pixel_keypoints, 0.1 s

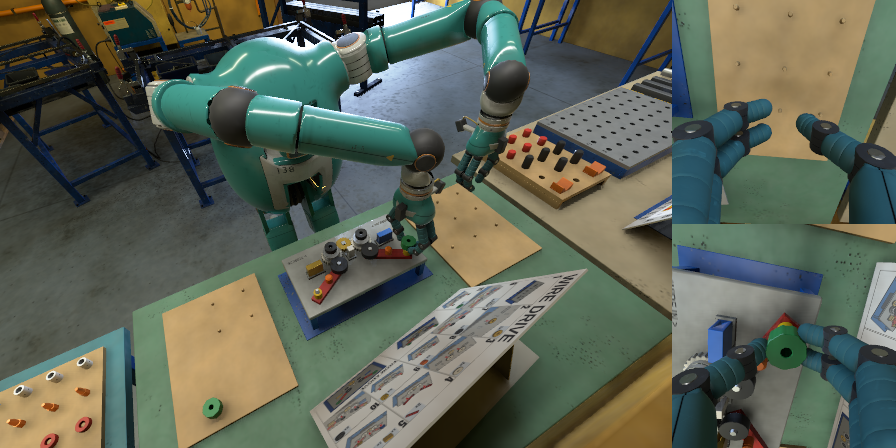R 159 37 677, 8 67 74, 65 53 -55, 21, tips 0 -19 144, 12 19 145, -12 19 146. L 332 -105 737, 8 67 74, 86 -42 29, 19, tips 0 19 145, 12 -18 147, -12 -18 147. Base. Camera 650, -7 -67 -74

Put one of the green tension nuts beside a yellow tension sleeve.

R577466501568518497574531505t500525488i500479491m500478491 L650368500641430499631437501t500499500i500501500m500500500 B500500500
